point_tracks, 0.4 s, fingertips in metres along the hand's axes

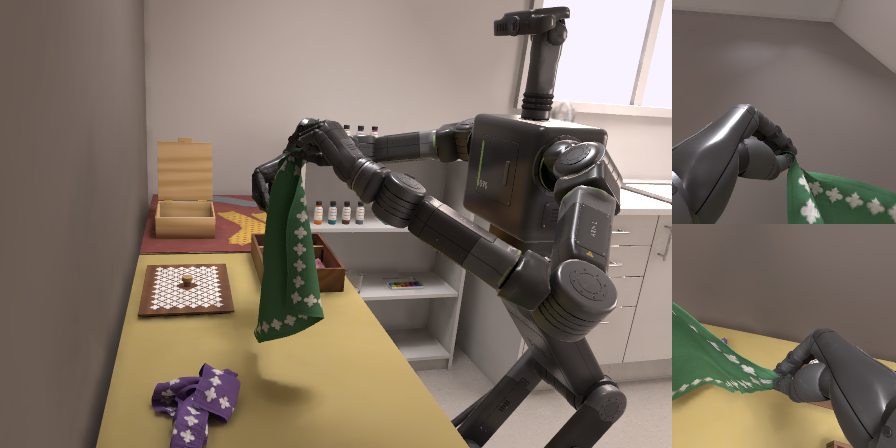R -148 -39 1221, 3 95 -31, -97 -5 -23, 0, tips 15 40 125, 23 50 125, 6 49 125, -10 43 56, -22 42 51. L -71 -136 980, -85 4 53, 14 98 15, 0, tips 14 -40 125, 23 -48 125, 5 -48 125, -10 -43 56, -22 -42 51. Base. Camera 587, 7 -96 -28
0: (269.4, 157.0, 1.259)
1: (273.4, 206.0, 1.224)
2: (264.5, 205.6, 1.219)
3 thumb: (0.015, 0.040, 0.125)
4 index: (0.023, 0.050, 0.125)
5 middle: (0.006, 0.049, 0.125)
6 ring: (-0.010, 0.043, 0.056)
7 little: (-0.022, 0.042, 0.051)
10: (353.4, 139.3, 0.917)
11: (296.4, 152.7, 0.982)
12: (294.8, 141.6, 0.978)
13 thumb: (0.014, -0.040, 0.125)
14 index: (0.023, -0.048, 0.125)
15 middle: (0.005, -0.048, 0.125)
16 ring: (-0.010, -0.043, 0.056)
17 little: (-0.022, -0.042, 0.051)
base: (0.000, 0.000, 0.000)

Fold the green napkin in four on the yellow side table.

0: (267.9, 145.9, 1.249)
1: (271.3, 197.2, 1.230)
2: (262.1, 196.7, 1.225)
3 thumb: (0.017, 0.061, 0.117)
4 index: (0.021, 0.040, 0.122)
5 middle: (0.005, 0.040, 0.121)
6 ring: (-0.010, 0.043, 0.055)
7 little: (-0.021, 0.041, 0.051)
10: (356.4, 134.7, 0.955)
11: (294.9, 162.6, 0.976)
12: (290.9, 152.1, 0.971)
13 thumb: (0.017, -0.060, 0.118)
14 index: (0.021, -0.040, 0.121)
15 middle: (0.005, -0.040, 0.120)
16 ring: (-0.011, -0.043, 0.056)
17 little: (-0.021, -0.041, 0.051)
